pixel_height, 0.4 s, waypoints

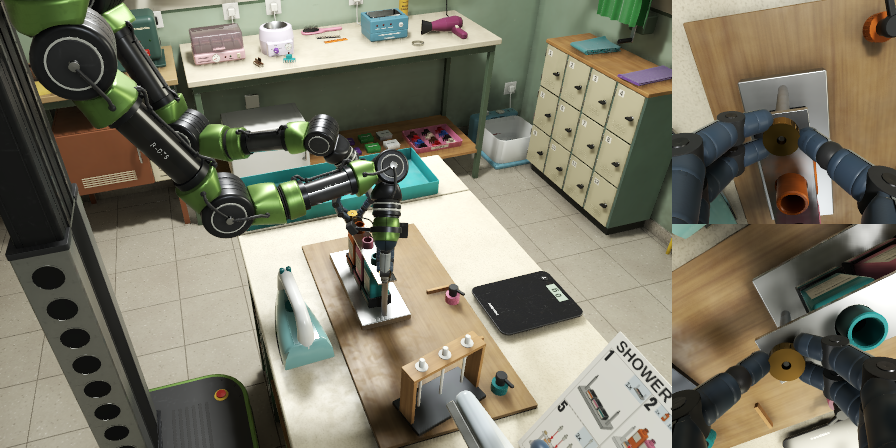R 81 839 955, -1 100 0, 9 0 100, 16, tips 0 -17 145, 12 16 146, -12 17 147. L 17 839 1187, 0 100 0, 100 0 5, 17, tips 0 17 145, 12 -16 146, -12 -16 146. Base. Camera 1006, -2 59 81, 100 3 0

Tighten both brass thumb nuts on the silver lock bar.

R384271168500475499505t500497500i500503500m500503500 L352211167500471500505t500503500i500497500m500497500 B500500500
